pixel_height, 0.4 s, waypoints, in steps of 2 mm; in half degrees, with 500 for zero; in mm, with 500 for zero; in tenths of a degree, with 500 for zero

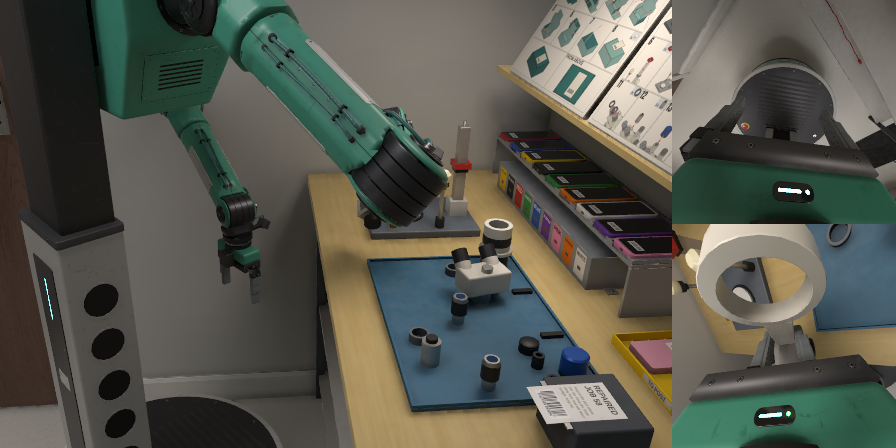R 126 541 1264, 15 87 48, 1 48 -88, 30. L -220 842 1399, 0 100 0, 68 0 -73, 110. Base. Camera 1494, 1 43 90, 100 -2 0

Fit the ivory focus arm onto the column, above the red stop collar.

R392176493481451465470 L239287326500500500500 B500500500
